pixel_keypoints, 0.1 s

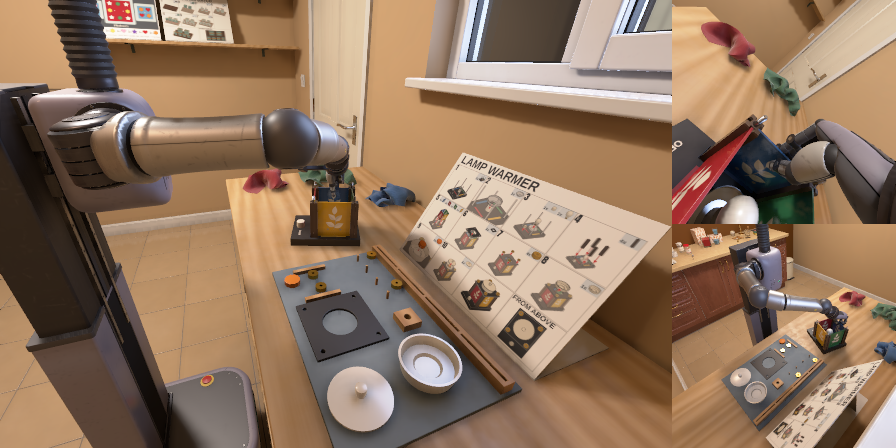R -8 -97 923, 0 80 59, 8 -59 80, 0, tips 12 34 104, 20 42 106, 3 44 105, -8 37 46. Base. Camera 458, 2 -88 -47

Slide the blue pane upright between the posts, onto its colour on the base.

R496395500496453500497448500t500499500i500501500m501501500r500500500 B500500500
